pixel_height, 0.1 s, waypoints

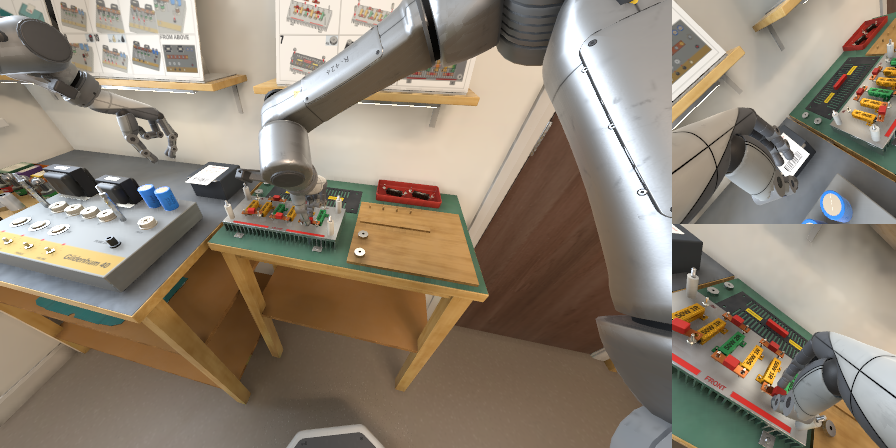R -67 350 432, 0 100 0, 23 0 97, 3, tips 16 38 134, 18 65 135, 7 49 68, -11 46 61. L -432 231 532, 0 100 0, -55 0 -84, 21, tips 15 -32 134, 26 -69 136, 7 -70 135, -11 -44 71. Base. Head -5 41. Camera 420, 0 65 76, 100 0 0

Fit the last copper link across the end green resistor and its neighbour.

R308216071500499500506t499495500i500504500m500500501r500500500 L160153189500500500501t500500500i500501500m499500500r500500499 B500500500 E503500
